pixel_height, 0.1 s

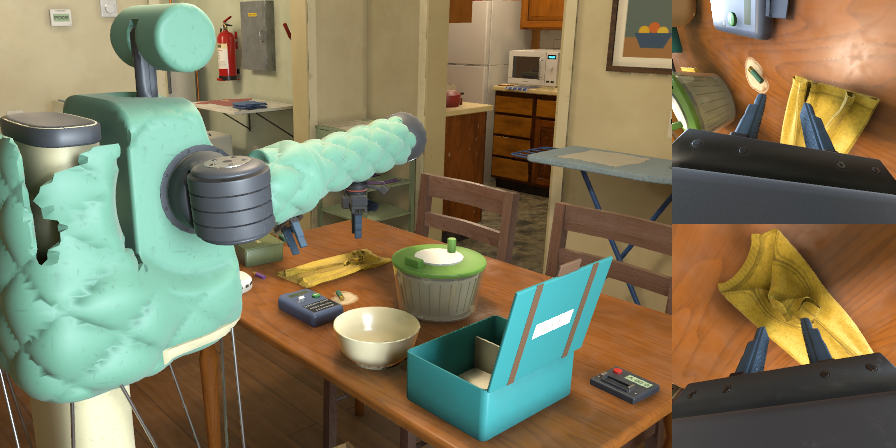R 56 619 2012, 0 100 0, 13 0 -99, 42. L -111 613 1854, 38 79 -48, -43 61 67, 45. Base. Camera 720, 0 28 96, 100 1 0

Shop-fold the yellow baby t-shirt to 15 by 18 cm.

R355233095501485501500 L293246106509511499498
